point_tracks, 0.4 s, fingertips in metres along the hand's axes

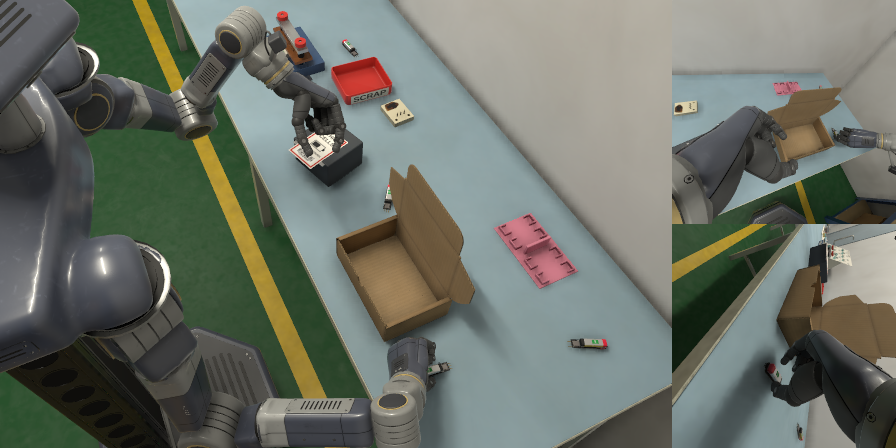R 162 265 1038, 59 29 75, -30 -78 54, 18, tips 15 24 124, 15 70 125, 6 43 74, -10 40 66, -21 39 60. L -24 -137 1014, 12 98 14, -91 17 -37, 22, tips 15 -21 124, 15 -72 125, 6 -44 74, -10 -40 66, -22 -39 60. Base. Camera 1032, -1 -57 -82
0: (389.6, 360.7, 0.948)
1: (427.7, 377.6, 1.028)
2: (419.7, 358.6, 1.048)
3 thumb: (0.015, 0.024, 0.124)
4 index: (0.015, 0.070, 0.125)
5 middle: (0.006, 0.043, 0.074)
6 ring: (-0.010, 0.040, 0.066)
7 little: (-0.021, 0.039, 0.060)
10: (312.5, 77.5, 0.997)
11: (310.3, 147.5, 1.006)
12: (332.1, 144.7, 1.021)
13 thumb: (0.015, -0.021, 0.124)
14 index: (0.015, -0.072, 0.125)
15 middle: (0.006, -0.044, 0.074)
16 ring: (-0.010, -0.040, 0.066)
17 little: (-0.022, -0.039, 0.060)
base: (0.000, 0.000, 0.000)

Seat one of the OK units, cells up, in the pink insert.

0: (394.5, 361.3, 0.960)
1: (430.9, 375.9, 1.043)
2: (424.6, 361.2, 1.059)
3 thumb: (0.015, 0.028, 0.124)
4 index: (0.015, 0.062, 0.125)
5 middle: (0.006, 0.043, 0.075)
7 little: (-0.021, 0.039, 0.059)
10: (312.7, 77.6, 0.997)
11: (310.3, 147.5, 1.006)
12: (332.4, 144.7, 1.022)
13 thumb: (0.015, -0.021, 0.125)
14 index: (0.015, -0.073, 0.125)
16 ring: (-0.010, -0.041, 0.066)
17 little: (-0.021, -0.039, 0.060)
